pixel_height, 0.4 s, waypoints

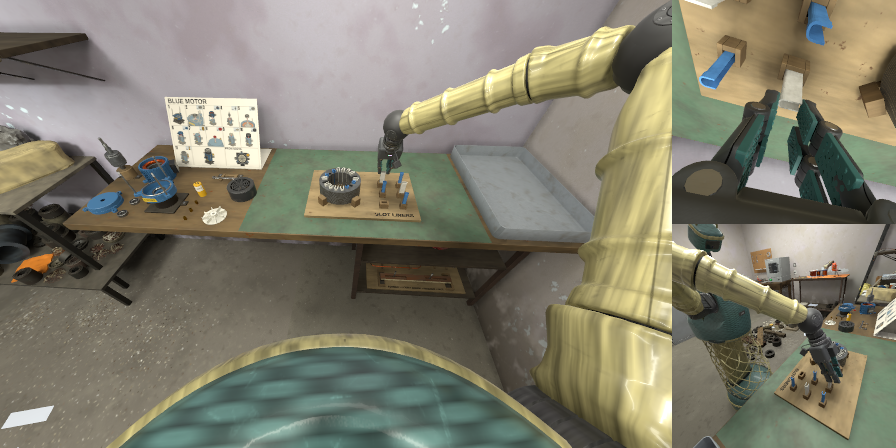R 195 510 784, 3 90 43, -100 0 7, 21. Base. Camera 618, 0 74 68, 100 0 0

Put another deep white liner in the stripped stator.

R384161128500500500497 B500500500
